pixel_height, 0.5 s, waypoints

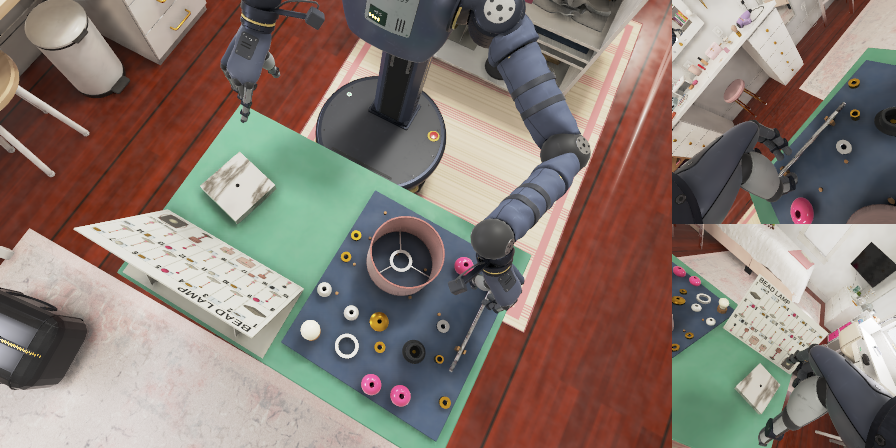R -148 740 500, 0 100 0, -50 0 -87, 72, tips 15 -12 123, 16 105 124, 6 44 74, -10 40 66, -21 39 60. L 326 948 138, -9 99 9, -69 -13 71, 26, tips 15 -26 124, 24 -67 125, 6 -67 125, -10 -40 66, -21 -39 59. Base. Camera 1081, 0 95 30, 100 0 0

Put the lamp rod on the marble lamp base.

R259094340500500500499t500500500i500500500m500500501r500500500l500500500 L486316086501472501501t500500500i501500501m500500500r500500500l500499501
